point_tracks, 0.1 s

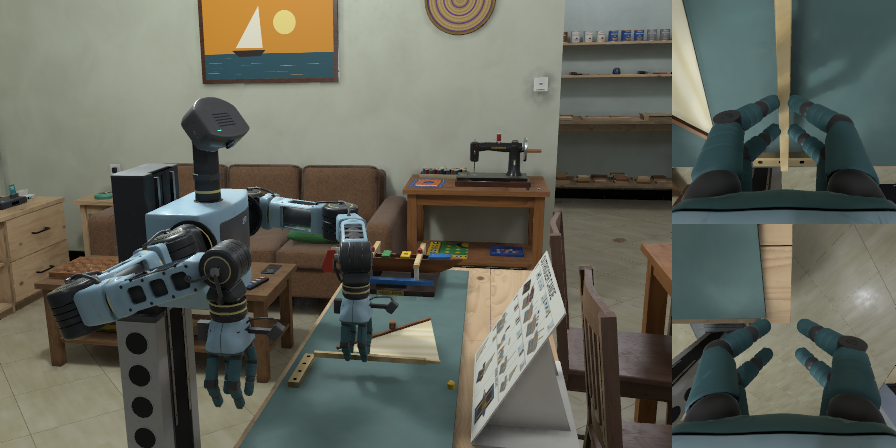R -168 277 1144, 2 97 23, -21 23 -95, 26, tips 19 -21 131, 19 21 131, -19 21 131, -19 -21 131. L 46 284 1537, 2 97 23, -23 23 -95, 6, tips 19 11 131, 19 -11 131, -19 -11 131, -19 12 131. Base. Camera 687, -2 -97 -23
0: (228.4, 323.2, 1.116)
1: (237.5, 385.5, 1.166)
2: (227.7, 398.5, 1.122)
3: (0.019, -0.021, 0.131)
4: (0.019, 0.021, 0.131)
5: (-0.019, 0.021, 0.131)
6: (-0.019, -0.021, 0.131)
10: (355.2, 300.4, 1.509)
11: (354.9, 354.3, 1.524)
12: (357.2, 349.6, 1.549)
13: (0.019, 0.011, 0.131)
14: (0.019, -0.011, 0.131)
15: (-0.019, -0.011, 0.131)
16: (-0.019, 0.012, 0.131)
base: (0.000, 0.000, 0.000)

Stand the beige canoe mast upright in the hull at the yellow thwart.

6: (-0.019, -0.022, 0.131)
10: (355.2, 293.3, 1.505)
11: (355.0, 347.0, 1.523)
12: (356.8, 343.3, 1.542)
13: (0.019, -0.004, 0.123)
14: (0.019, 0.013, 0.118)
15: (-0.019, 0.013, 0.118)
16: (-0.019, -0.012, 0.118)
